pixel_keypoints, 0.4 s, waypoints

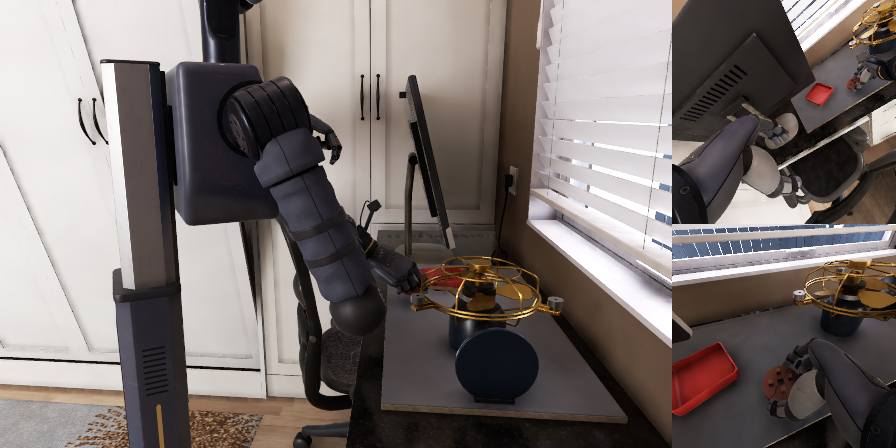R 179 145 1117, 45 66 61, 71 15 -69, 36, tips 15 12 124, 15 81 125, 6 45 63, -10 43 56, -22 42 51. L -46 -183 1351, 2 97 23, -100 0 8, 56, tips 15 -11 125, 24 -82 125, 6 -82 125, -10 -40 66, -22 -39 59. Base. Camera 454, -2 -97 -23

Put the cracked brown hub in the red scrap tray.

R594522555592564554608567574t502518497i502482497m500500500r500499500l500500500 L482339500469403500497403500t500500500i500500500m500500500r500500500l500500500 B500500500
